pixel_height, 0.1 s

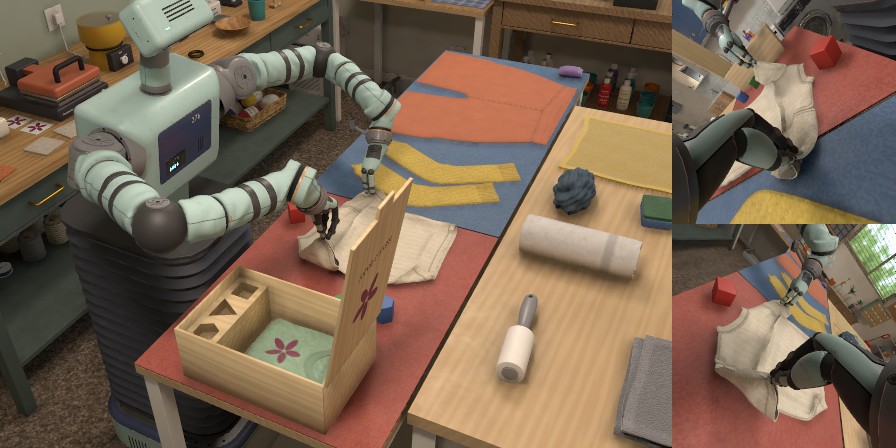R -48 910 1240, -1 100 -2, 60 2 80, 0, tips 12 36 105, 18 40 105, 3 39 106. L 56 975 1504, -2 100 -6, 22 6 97, 0, tips 10 -34 104, 18 -39 104, 3 -39 105. Base. Camera 1004, -2 58 81, 100 3 0

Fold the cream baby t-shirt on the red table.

R327225099497500503500t506537478i496477487m502488492 L368189029t508465479i495522487m502512493 B500500500
